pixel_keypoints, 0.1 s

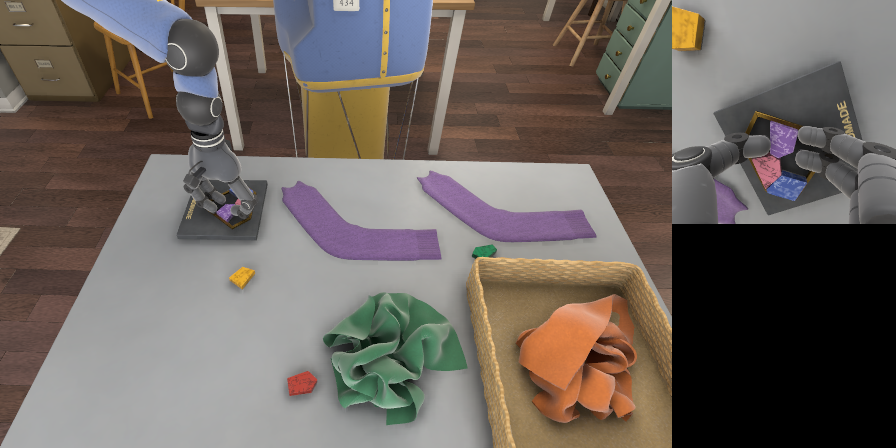R -239 -32 991, 1 69 72, -89 -32 32, 30, tips 0 -27 158, 15 25 160, -15 25 160. Camera 726, 0 -69 -73

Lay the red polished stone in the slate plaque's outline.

R378404486400475486379464488t500499500i500502500m500502500
